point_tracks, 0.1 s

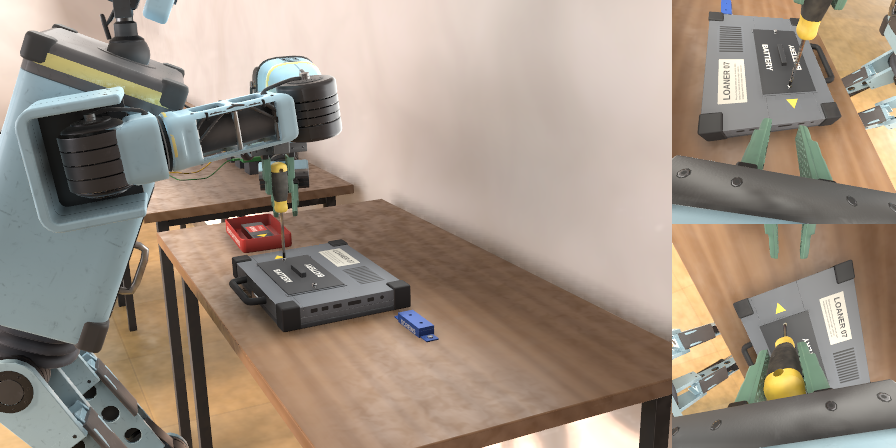R -114 -75 1650, 3 95 32, 96 -12 26, 33. L -111 -30 1795, 7 83 -55, -100 6 -2, 30. Base. Camera 584, -5 -96 -28
0: (275.2, 127.1, 1.612)
1: (265.5, 187.2, 1.643)
2: (291.1, 184.5, 1.657)
10: (282.7, 165.8, 1.862)
11: (273.0, 209.8, 1.795)
12: (295.9, 208.4, 1.796)
base: (0.000, 0.000, 0.000)

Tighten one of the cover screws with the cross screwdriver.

0: (274.7, 128.7, 1.613)
1: (273.9, 187.2, 1.653)
2: (283.5, 187.4, 1.649)
10: (282.8, 165.8, 1.862)
11: (273.1, 209.8, 1.795)
12: (295.9, 208.4, 1.796)
